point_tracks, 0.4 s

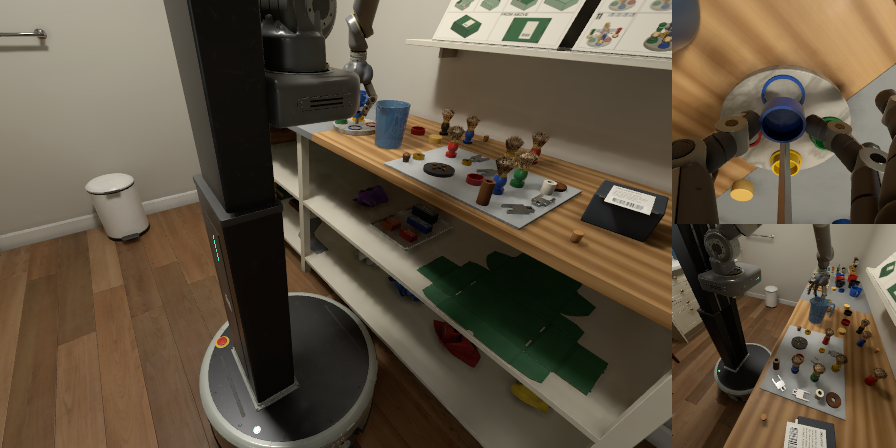R 78 -446 1202, 0 76 65, -97 -16 19, 41, tips 0 -34 175, 30 94 176, 0 30 178, -30 95 177. Base. Camera 1226, 3 -84 -55
0: (356.4, 75.9, 1.124)
1: (362.6, 109.5, 1.196)
2: (347.4, 108.1, 1.207)
3: (0.000, -0.034, 0.175)
4: (0.030, 0.094, 0.176)
5: (0.000, 0.030, 0.178)
6: (-0.030, 0.095, 0.177)
base: (0.000, 0.000, 0.000)

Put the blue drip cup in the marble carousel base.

0: (356.1, 83.2, 1.135)
1: (360.5, 115.8, 1.210)
2: (349.0, 114.6, 1.218)
3: (0.000, -0.022, 0.173)
5: (0.000, 0.013, 0.173)
base: (0.000, 0.000, -0.001)
